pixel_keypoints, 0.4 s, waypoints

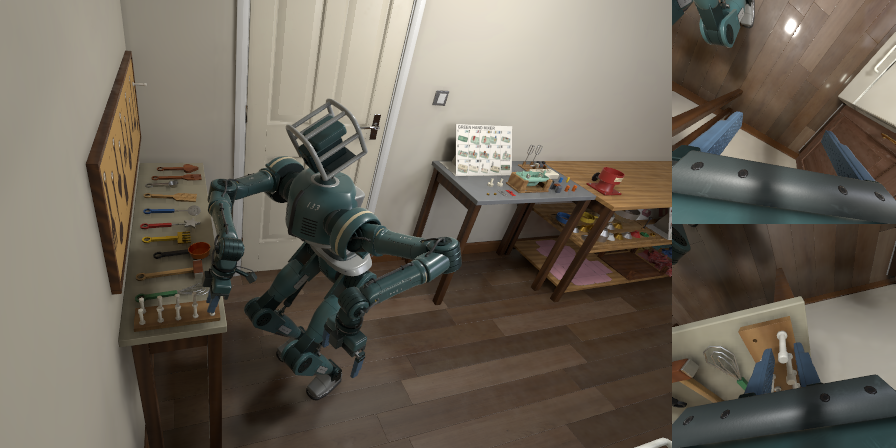R -371 237 1199, -39 81 44, 31 57 -76, 28. L 11 366 1111, -15 83 54, 64 50 -58, 110. Base. Camera 961, 15 -83 -54

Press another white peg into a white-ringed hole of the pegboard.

R386577507374614506376631506 L510652500 B500500500
